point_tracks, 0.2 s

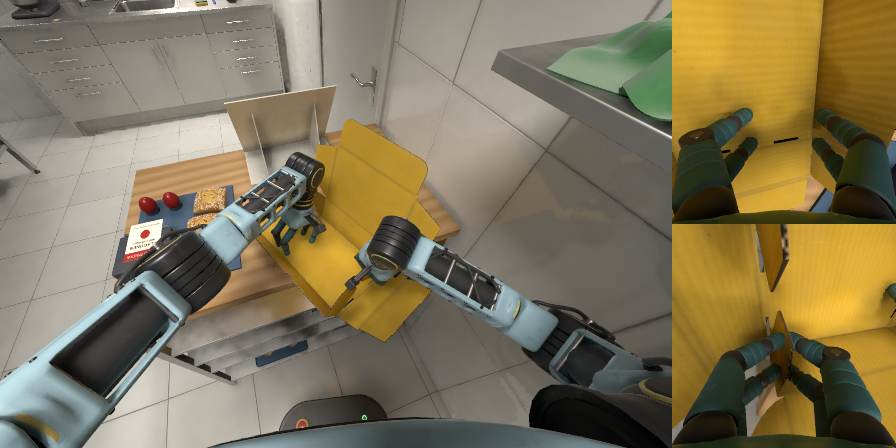R 90 100 614, 0 32 95, -66 -72 24, 0, tips 19 -5 130, 19 7 132, -19 3 129, -19 -10 126. L -109 46 703, -19 72 66, -74 35 -58, 64, tips 18 40 131, 19 -40 131, -19 -38 131, -19 41 131. Base. Head -6 52. Camera 1511, 0 -62 -79
0: (381.5, 255.0, 0.500)
1: (375.8, 268.2, 0.612)
2: (370.0, 261.9, 0.616)
3: (0.019, -0.005, 0.130)
4: (0.019, 0.007, 0.132)
5: (-0.019, 0.003, 0.129)
6: (-0.019, -0.010, 0.126)
10: (299.3, 206.2, 0.624)
11: (281.9, 246.1, 0.679)
12: (307.4, 234.2, 0.728)
13: (0.018, 0.040, 0.131)
14: (0.019, -0.040, 0.131)
15: (-0.019, -0.038, 0.131)
16: (-0.019, 0.041, 0.131)
base: (0.000, 0.000, 0.000)
head: (-0.106, 0.907)

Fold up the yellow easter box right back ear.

0: (397.8, 240.8, 0.522)
1: (388.8, 257.0, 0.633)
2: (382.0, 251.9, 0.637)
3: (0.018, 0.015, 0.119)
4: (0.020, -0.031, 0.102)
5: (-0.018, -0.022, 0.112)
6: (-0.019, 0.004, 0.118)
10: (304.4, 208.0, 0.623)
11: (289.6, 251.0, 0.671)
12: (311.3, 235.8, 0.727)
15: (-0.019, -0.043, 0.131)
